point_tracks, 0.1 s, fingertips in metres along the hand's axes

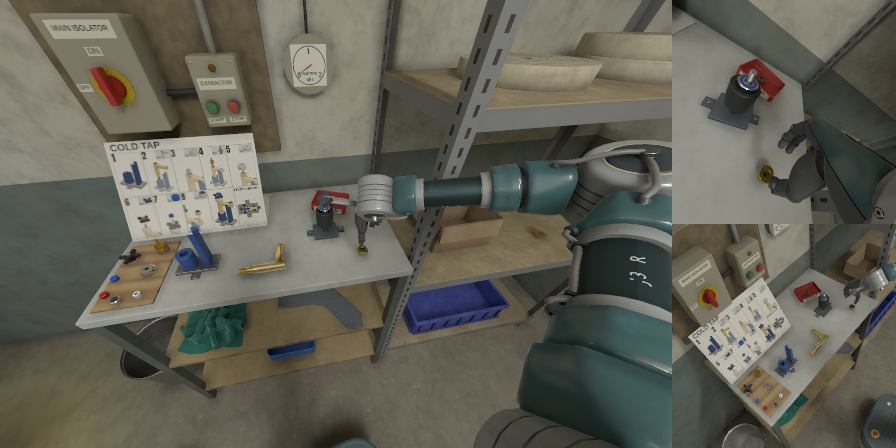R 73 26 634, 0 75 66, 13 -66 74, 43, tips 15 18 124, 24 76 125, 6 76 125, -10 40 65, -22 39 59. Camera 524, 0 -74 -67
0: (364.4, 197.2, 0.555)
1: (360.3, 240.1, 0.611)
2: (361.2, 224.6, 0.658)
3 thumb: (0.015, 0.018, 0.124)
4 index: (0.024, 0.076, 0.125)
5 middle: (0.006, 0.076, 0.125)
6 ring: (-0.010, 0.040, 0.065)
7 little: (-0.022, 0.039, 0.059)

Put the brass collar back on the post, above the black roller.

0: (366.3, 203.1, 0.560)
1: (362.1, 245.2, 0.616)
2: (362.9, 229.4, 0.663)
3 thumb: (0.015, 0.018, 0.125)
6 ring: (-0.010, 0.040, 0.066)
7 little: (-0.021, 0.039, 0.059)
